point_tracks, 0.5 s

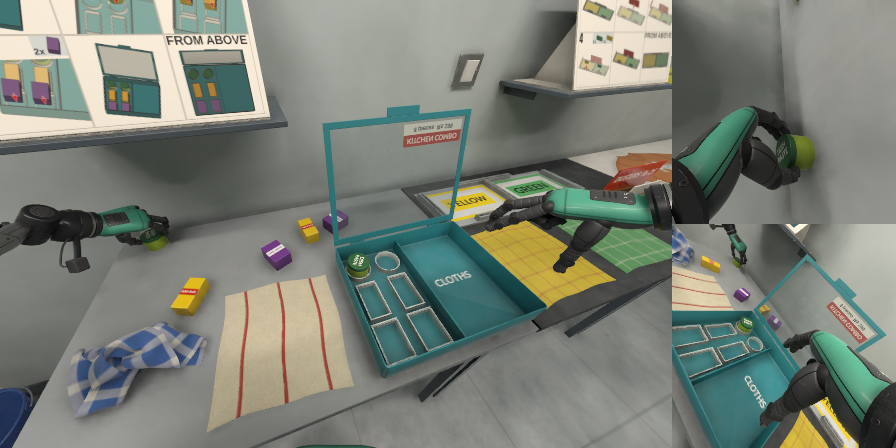R 328 35 388, -20 62 76, -74 -60 31, 96, tips 15 -12 123, 23 106 124, 6 106 125, -10 40 66, -21 39 60. L -534 35 647, -22 37 90, -78 48 -39, 48, tips 15 -15 124, 24 -77 125, 6 -79 125, -10 -41 60, -21 -40 54. Base. Head 0 33. Camera 491, 0 -76 -66
0: (600.2, 192.7, 0.297)
1: (559.6, 265.2, 0.370)
2: (492.7, 222.9, 0.405)
3: (0.015, -0.012, 0.123)
4: (0.023, 0.106, 0.124)
5: (0.006, 0.106, 0.125)
6: (-0.010, 0.040, 0.066)
7: (-0.021, 0.039, 0.060)
10: (124.1, 219.2, 0.539)
11: (136.8, 241.2, 0.634)
12: (162.9, 229.3, 0.661)
13: (0.015, -0.015, 0.124)
14: (0.024, -0.077, 0.125)
15: (0.006, -0.079, 0.125)
16: (-0.010, -0.041, 0.060)
17: (-0.021, -0.040, 0.054)
base: (0.000, 0.000, 0.000)
head: (0.002, 0.575)

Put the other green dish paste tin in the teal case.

0: (600.1, 192.7, 0.297)
1: (559.5, 265.2, 0.370)
2: (492.6, 222.9, 0.405)
10: (128.0, 209.2, 0.505)
11: (145.4, 231.6, 0.605)
12: (166.3, 222.8, 0.624)
13: (0.016, -0.039, 0.119)
14: (0.023, -0.065, 0.124)
15: (0.006, -0.068, 0.123)
16: (-0.010, -0.042, 0.056)
17: (-0.021, -0.040, 0.052)
